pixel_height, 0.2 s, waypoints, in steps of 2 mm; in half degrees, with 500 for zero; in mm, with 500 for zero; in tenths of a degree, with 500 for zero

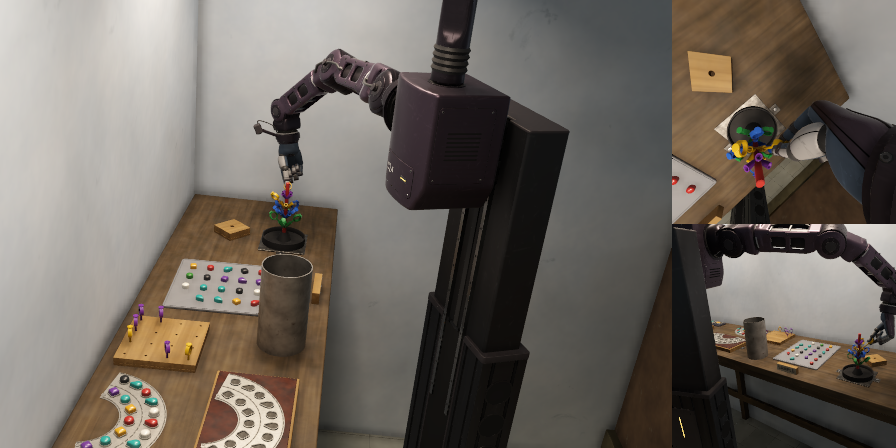R -57 739 1888, 17 69 -71, 5 71 70, 0, tips 13 34 105, 14 45 106, 5 37 57, -8 34 51, -18 33 47. Base. Camera 1740, 4 41 91, 100 -10 0

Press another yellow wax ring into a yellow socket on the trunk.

R288187497t501508497i500497499m500500500r500500500l500500500 B500500500
